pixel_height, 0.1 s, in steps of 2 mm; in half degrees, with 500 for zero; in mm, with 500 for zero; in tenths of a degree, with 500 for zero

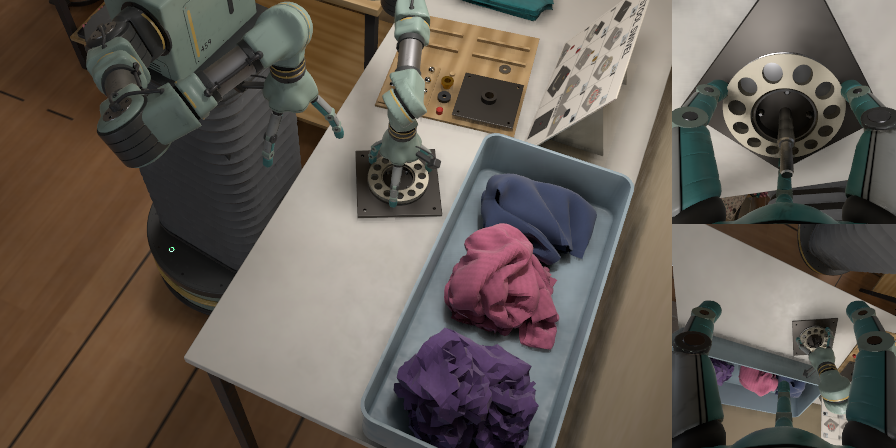R -97 994 862, 0 100 0, 55 0 83, 142, tips 0 -82 147, 71 41 147, -71 41 147. L 115 1298 987, 0 100 0, -20 0 -98, 132, tips 0 75 147, 64 -36 147, -64 -36 147. Base. Camera 2110, -2 83 55, 100 2 0

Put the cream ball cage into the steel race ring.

R293130558500500500500 L397173409500500500501t500501500i501499500m499499500 B500500500
